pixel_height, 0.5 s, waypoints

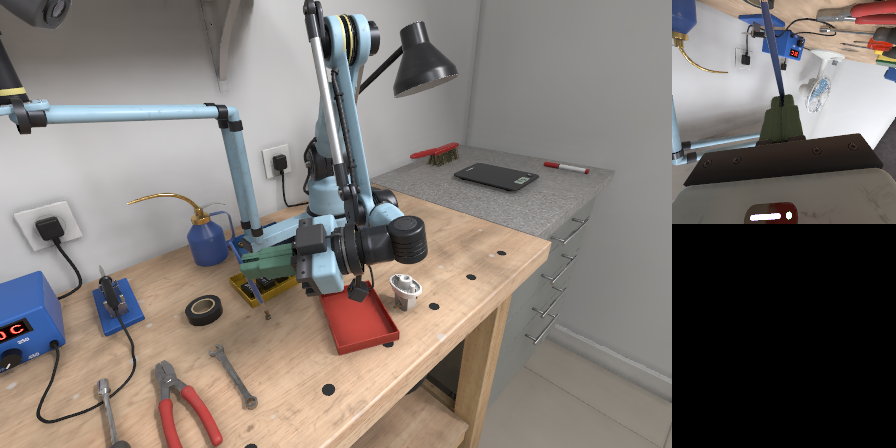R -134 260 385, -98 17 6, 1 39 -92, 4. Camera 416, -3 46 89, 100 7 0

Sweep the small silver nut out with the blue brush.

R267263157500493500496
